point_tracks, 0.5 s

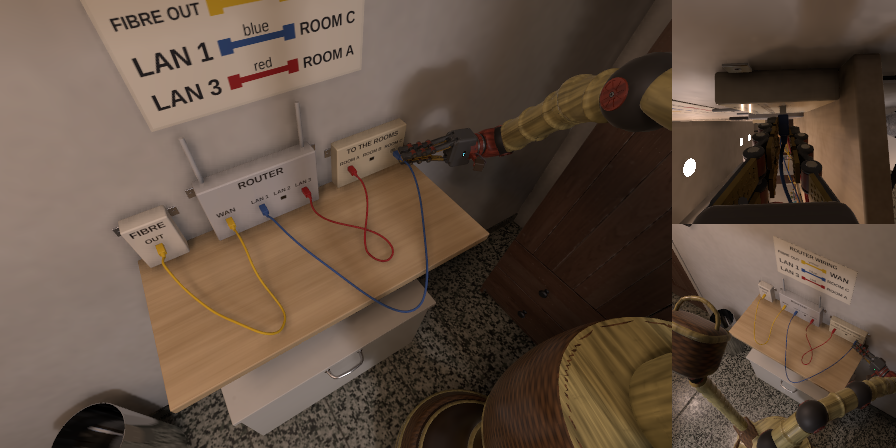R 188 -180 862, -98 18 -10, 3 62 79, 12. Camera 624, -1 -62 -78
0: (448.2, 148.5, 0.874)
1: (406.6, 150.8, 0.849)
2: (404.9, 160.0, 0.874)

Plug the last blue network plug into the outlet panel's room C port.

0: (444.5, 145.3, 0.884)
1: (402.9, 149.1, 0.864)
2: (401.9, 155.0, 0.880)
